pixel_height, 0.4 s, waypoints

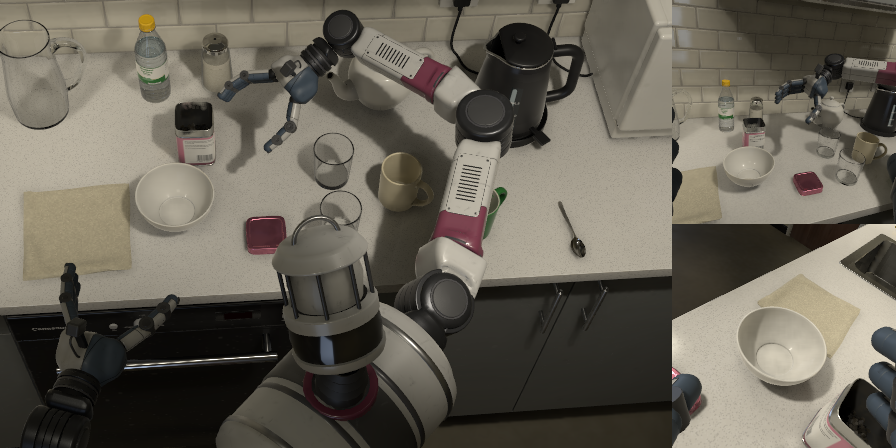R -77 1487 1218, -73 47 -49, -67 -34 66, 106, tips 0 -62 145, 23 61 147, 0 61 147, -23 61 147. L -239 1310 743, 23 7 97, 97 -2 -23, 126, tips 0 76 145, 23 -74 147, 0 -74 147, -23 -74 147. Camera 1695, 5 83 55, 100 -5 0

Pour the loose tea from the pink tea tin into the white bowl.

R238107189484530489501t500500500i500500500m500500500r500500500 L119292385
